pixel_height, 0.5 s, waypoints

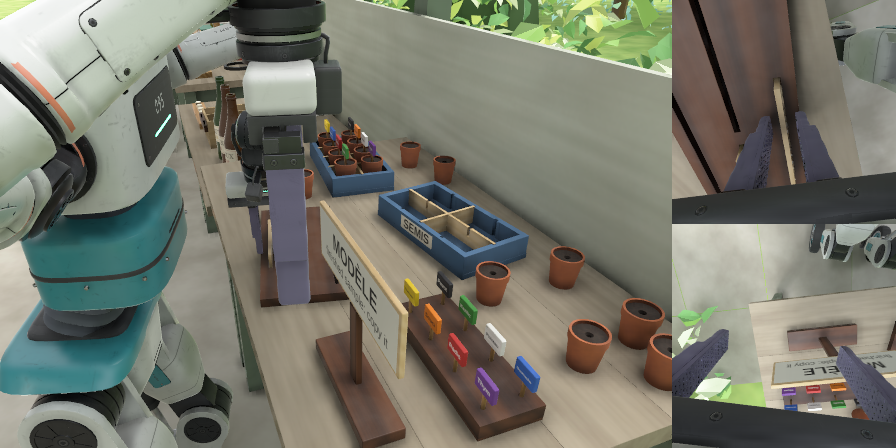R -43 239 396, 0 100 0, -8 0 100, 128. L -142 524 862, -3 98 20, -99 0 -12, 28. Base. Camera 563, -1 49 87, 100 2 0

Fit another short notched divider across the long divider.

R292242324 L268242044500500500472 B500500500
